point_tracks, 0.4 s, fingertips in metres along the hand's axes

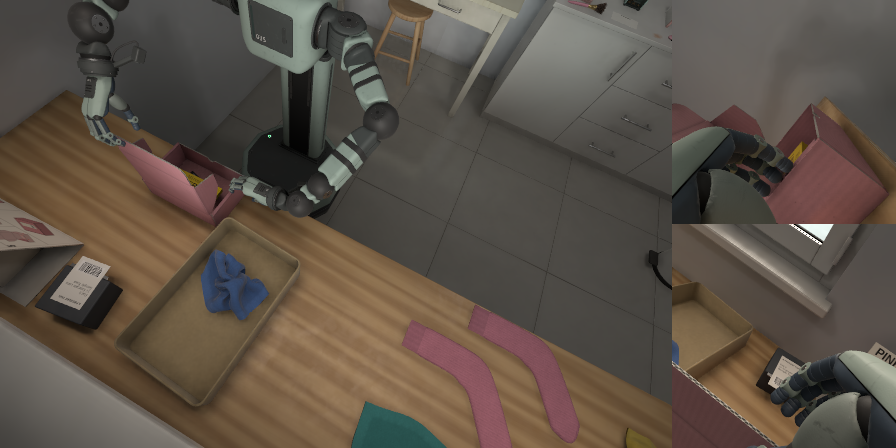R -446 -193 720, 21 55 81, -42 80 -43, 36, tips 13 15 105, 18 63 105, 3 63 105, -11 64 102. L -261 -92 977, -60 15 78, 69 59 41, 52, tips 12 -8 105, 18 -72 105, 3 -74 105, -11 -71 102. Base. Camera 1664, 11 -44 -89
0: (79.9, 82.7, 0.623)
1: (135.0, 123.8, 0.732)
2: (116.9, 141.6, 0.708)
3 thumb: (0.013, 0.015, 0.105)
4 index: (0.018, 0.063, 0.105)
5 middle: (0.003, 0.063, 0.105)
6 ring: (-0.011, 0.064, 0.102)
10: (263.0, 180.9, 0.883)
11: (254.8, 199.1, 0.992)
12: (234.8, 183.3, 0.962)
13 thumb: (0.012, -0.008, 0.105)
14 index: (0.018, -0.072, 0.105)
15 middle: (0.003, -0.074, 0.105)
16 ring: (-0.011, -0.071, 0.102)
base: (0.000, 0.000, 0.000)

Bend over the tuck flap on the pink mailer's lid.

0: (91.4, 101.6, 0.658)
1: (142.9, 137.6, 0.767)
2: (125.7, 155.1, 0.744)
10: (262.0, 181.3, 0.887)
11: (254.2, 199.0, 0.996)
12: (235.3, 184.4, 0.969)
14 index: (0.017, -0.069, 0.105)
15 middle: (0.003, -0.068, 0.105)
